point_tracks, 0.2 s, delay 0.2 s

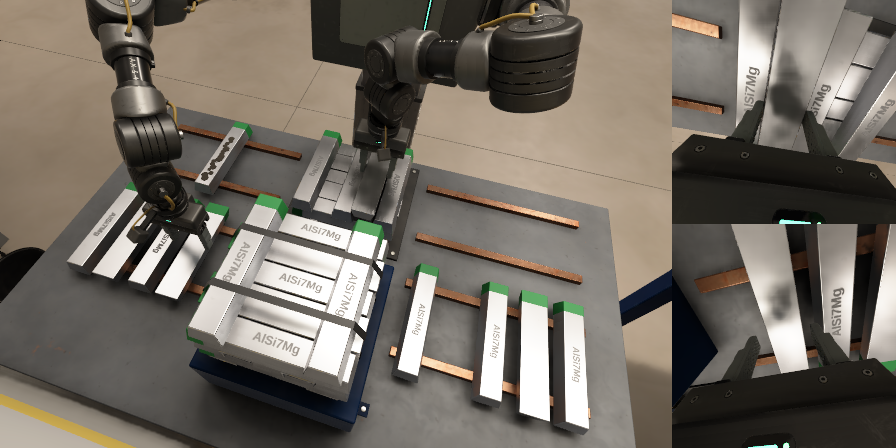R -318 34 828, -2 56 83, -96 -24 14, 70. L 95 -128 880, -2 56 83, -95 -26 15, 54. Base. Camera 788, 2 -56 -83
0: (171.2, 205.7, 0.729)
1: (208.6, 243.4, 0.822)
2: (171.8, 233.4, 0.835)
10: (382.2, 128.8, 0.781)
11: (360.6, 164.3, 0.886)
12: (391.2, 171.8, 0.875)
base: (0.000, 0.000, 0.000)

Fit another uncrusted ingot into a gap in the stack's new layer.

0: (175.5, 212.8, 0.749)
1: (211.5, 248.8, 0.842)
2: (175.5, 238.9, 0.855)
10: (381.5, 133.6, 0.793)
11: (362.4, 168.9, 0.897)
12: (388.6, 175.2, 0.887)
